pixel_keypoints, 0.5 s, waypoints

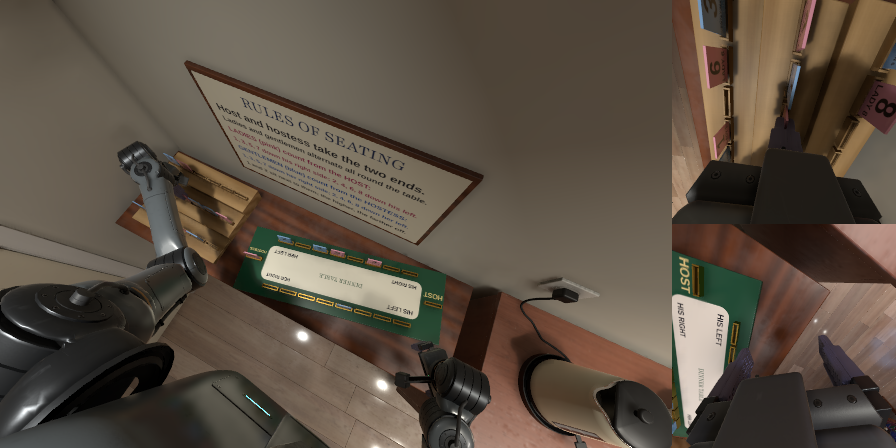R 221 359 650, 0 37 93, 23 90 -36, 94. L -526 -100 891, 0 37 93, 46 -83 33, 2. Base. Camera 1672, 0 -37 -93

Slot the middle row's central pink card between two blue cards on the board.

R605725500 L312410423338440432336445435 B500500500
